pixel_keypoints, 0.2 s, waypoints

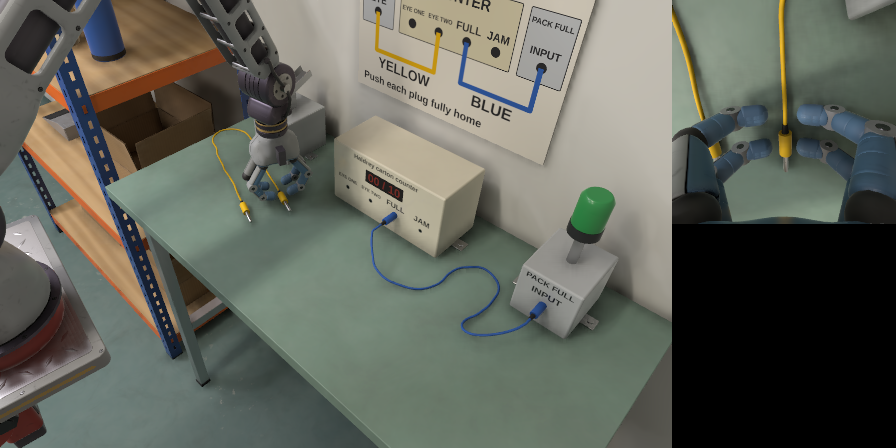R -118 -66 1086, 1 74 68, 92 -28 29, 24, tips 18 -21 130, 18 19 129, -18 20 129, -18 -20 129. Camera 693, -1 -74 -68

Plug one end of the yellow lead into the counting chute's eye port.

R437384505434458506450452503t500502499i500496499m500496499r500504499
